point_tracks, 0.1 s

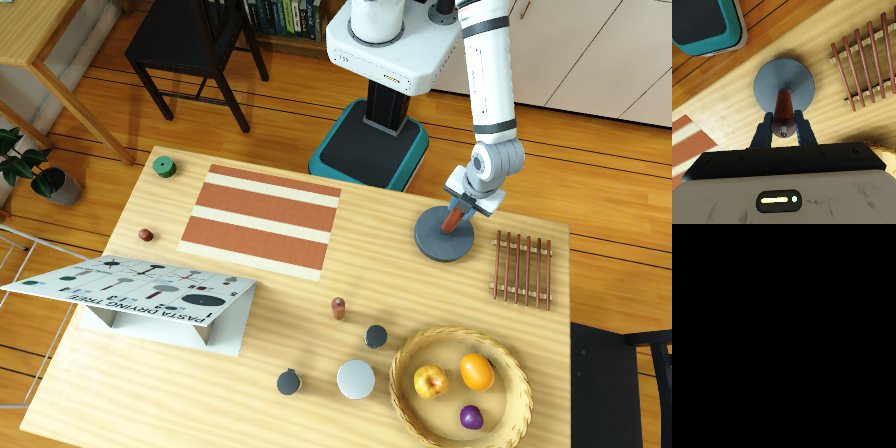R 288 -33 869, 2 37 93, 80 56 -24, 30. Base. Camera 1719, -2 -38 -93
0: (476.7, 184.5, 0.757)
1: (450.0, 203.1, 0.875)
2: (468.7, 214.8, 0.863)
base: (0.000, 0.000, 0.000)

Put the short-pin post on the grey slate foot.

0: (475.9, 185.7, 0.762)
1: (454.9, 207.4, 0.875)
2: (462.6, 212.2, 0.870)
